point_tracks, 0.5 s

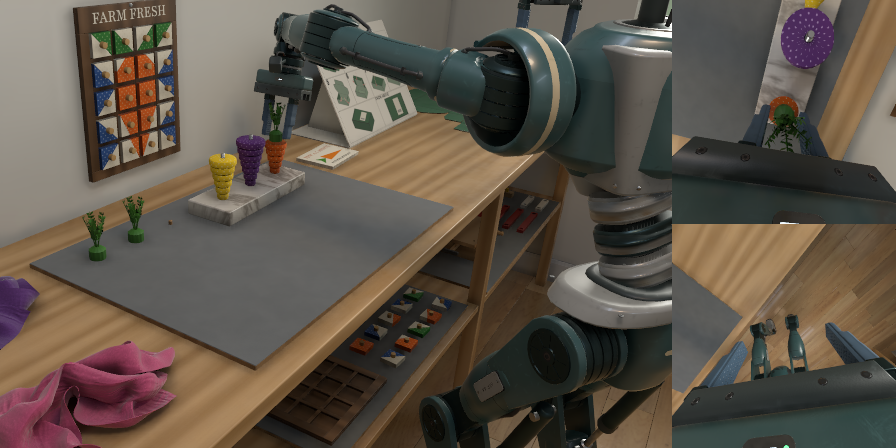R 425 -375 1405, -6 91 42, 91 -12 40, 110. L -124 -194 1437, -17 97 18, -90 -23 37, 39. Base. Camera 1366, 6 -91 -42
0: (554.5, -22.3, 1.354)
1: (517.3, 40.0, 1.379)
2: (567.5, 39.2, 1.431)
10: (284.5, 72.6, 1.415)
11: (263.6, 128.0, 1.448)
12: (287.9, 132.9, 1.426)
base: (0.000, 0.000, 0.000)

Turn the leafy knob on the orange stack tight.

0: (554.5, -22.4, 1.354)
1: (517.3, 39.9, 1.379)
2: (567.5, 39.1, 1.431)
10: (280.8, 72.1, 1.417)
11: (270.5, 129.8, 1.439)
12: (279.7, 131.0, 1.435)
